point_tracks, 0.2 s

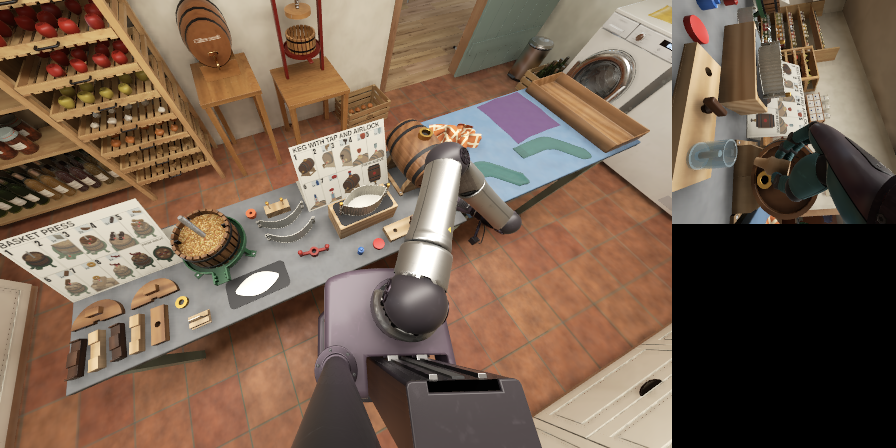R 425 -108 894, -6 -39 92, -93 -32 -20, 19, tips 15 30 124, 24 62 126, 6 66 125, -10 42 56, -22 42 50. Base. Camera 911, 0 -45 -89
0: (458.5, 205.3, 0.783)
1: (445.5, 197.5, 0.897)
2: (437.3, 194.1, 0.890)
3: (0.015, 0.030, 0.124)
4: (0.024, 0.062, 0.126)
5: (0.006, 0.066, 0.125)
6: (-0.010, 0.042, 0.056)
7: (-0.022, 0.042, 0.050)
base: (0.000, 0.000, 0.000)

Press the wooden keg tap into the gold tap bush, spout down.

0: (462.4, 205.5, 0.792)
1: (446.9, 195.5, 0.902)
2: (441.4, 194.7, 0.898)
3: (0.017, 0.046, 0.119)
4: (0.023, 0.056, 0.123)
5: (0.006, 0.057, 0.122)
6: (-0.010, 0.042, 0.057)
